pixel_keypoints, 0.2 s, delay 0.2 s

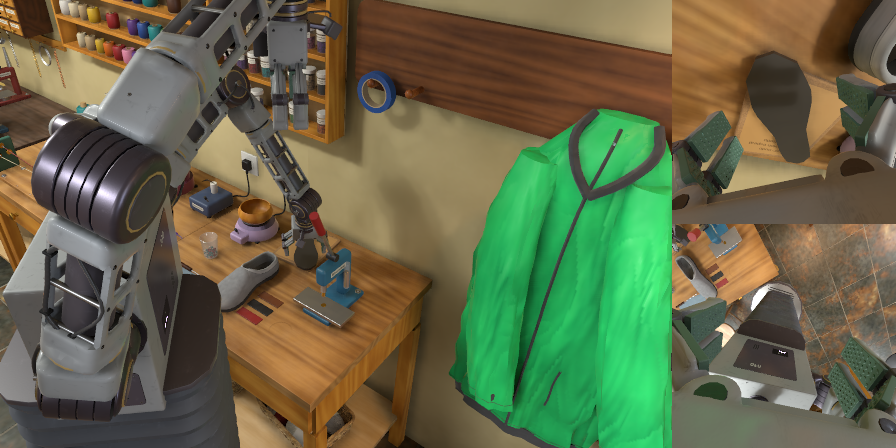R -75 -177 860, -2 82 57, 12 57 -81, 112. L -101 78 1762, -5 59 80, -99 7 -12, 106. Camera 2002, 2 -82 -57

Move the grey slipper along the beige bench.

R450218500450309500454359500 L455490481437524484476528475
